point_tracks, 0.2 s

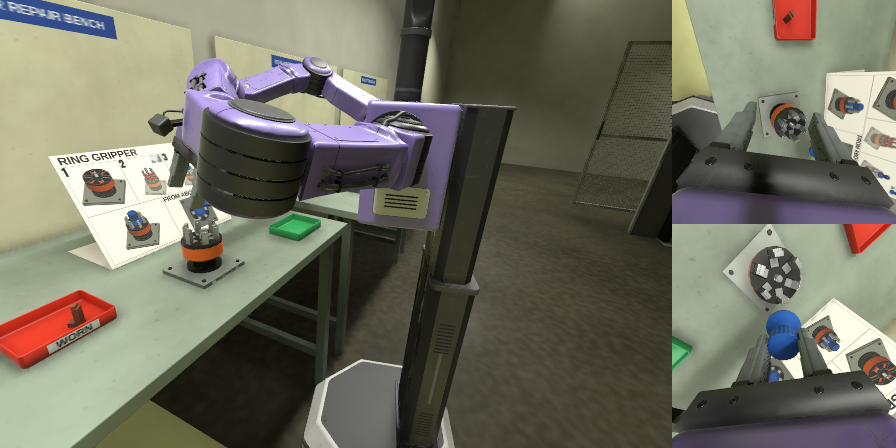R -333 -105 797, -35 90 24, -74 -11 -66, 37. L -297 -64 617, -44 82 37, -70 -57 43, 70. Base. Camera 432, 6 -92 -38
0: (217.2, 136.6, 0.768)
1: (216.2, 184.3, 0.816)
2: (193.4, 179.9, 0.778)
10: (201.8, 134.6, 0.573)
11: (174.1, 179.1, 0.637)
12: (196.6, 202.8, 0.598)
base: (0.000, 0.000, 0.000)

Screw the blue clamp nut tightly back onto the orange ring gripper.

0: (205.2, 136.5, 0.727)
1: (209.7, 186.2, 0.779)
2: (190.3, 185.8, 0.746)
10: (192.4, 124.5, 0.540)
11: (159.5, 172.6, 0.595)
12: (191.5, 197.0, 0.572)
